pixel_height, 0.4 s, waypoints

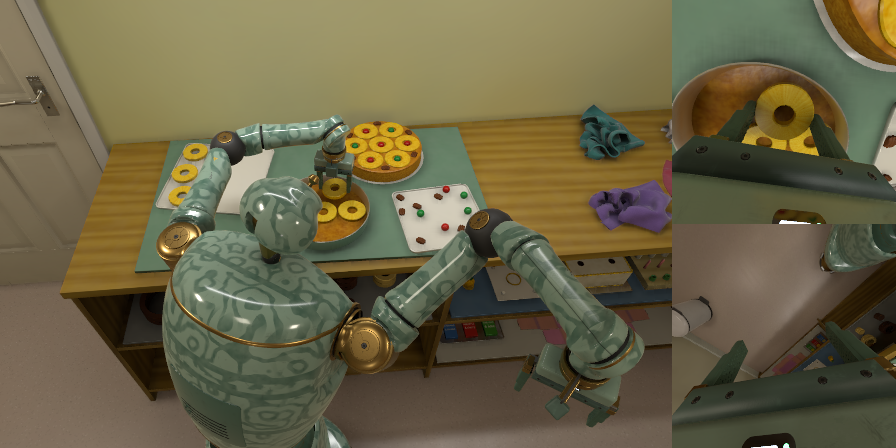R 358 812 318, 1 100 1, -86 0 51, 110. L -22 1017 1064, -1 100 0, 98 1 -21, 76. Base. Camera 1078, -1 75 67, 100 2 0

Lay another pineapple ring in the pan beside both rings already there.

R554400266 L334186059500500500498 B500500500
